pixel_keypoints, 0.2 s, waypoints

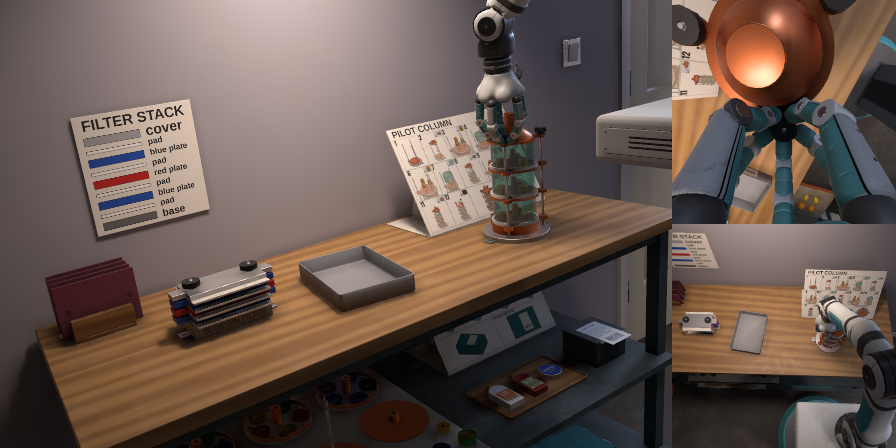R 381 -198 1438, 19 90 40, -4 41 -91, 20, tips 0 -18 146, 17 -7 146, 11 14 146, -11 15 146, -17 -5 146. Base. Camera 515, -12 -95 -28

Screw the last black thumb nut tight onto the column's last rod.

R661290500667365494665371506t500517489i476511484m485481485r514481485l524506484 B500500500
